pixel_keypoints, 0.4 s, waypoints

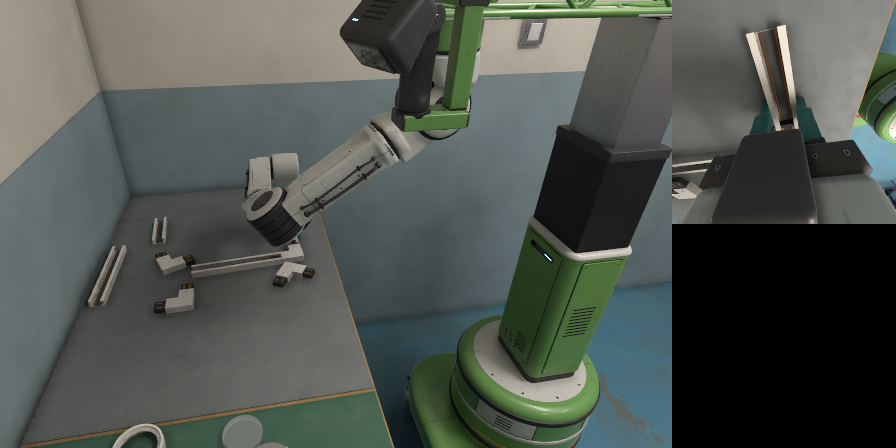R -136 36 1286, 0 85 52, 96 -14 23, 35. Base. Camera 718, 0 -85 -52

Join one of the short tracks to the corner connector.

R453466493447520494462517492
